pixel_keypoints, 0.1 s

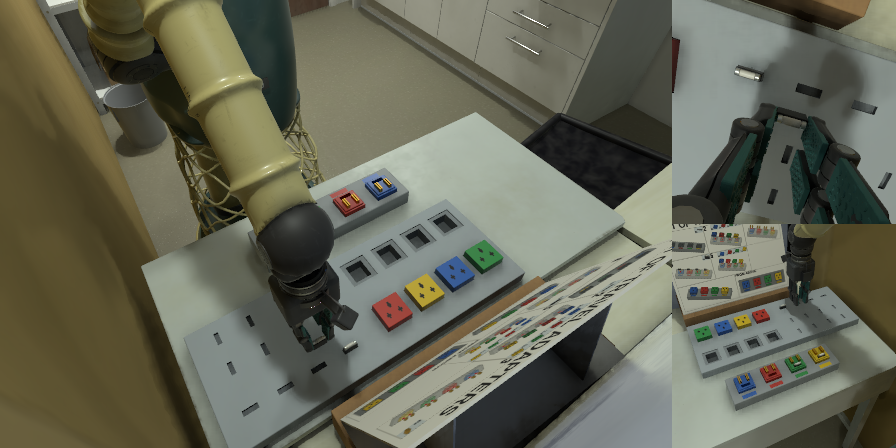R -37 160 661, 4 63 78, -85 43 -30, 24. Camera 705, -4 -63 -77

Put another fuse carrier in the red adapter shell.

R474544541486603530475611541
